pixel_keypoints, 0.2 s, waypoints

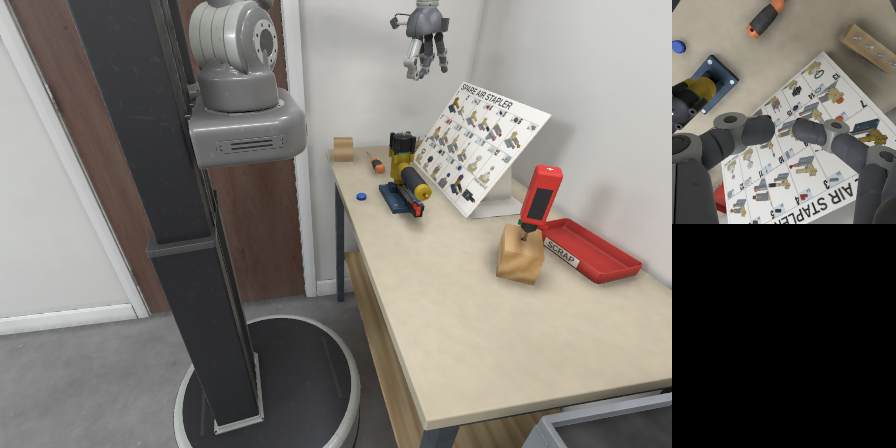R 243 -432 985, 1 83 55, 59 -45 67, 15, tips 0 -20 158, 30 122 159, 0 18 160, -30 124 157. Base. Camera 1295, -1 -84 -54

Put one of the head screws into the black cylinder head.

R586211500577282497583280503t500501500i500503497m500500500r500499500 B547500501
